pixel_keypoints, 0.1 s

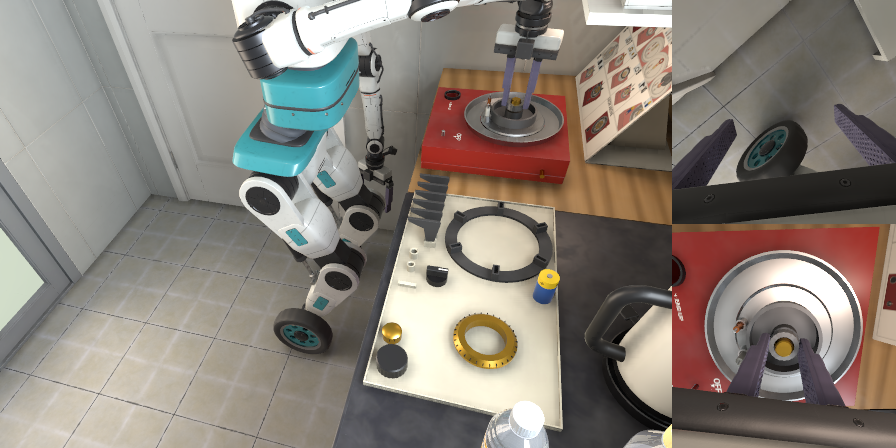R 422 -289 1118, 8 71 70, 89 26 -37, 37. L 147 -88 1839, 4 75 66, 70 45 -56, 128. Base. Camera 1512, -8 -72 -69

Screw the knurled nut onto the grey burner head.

R688242500663311504693320496 L537426500 B500500500
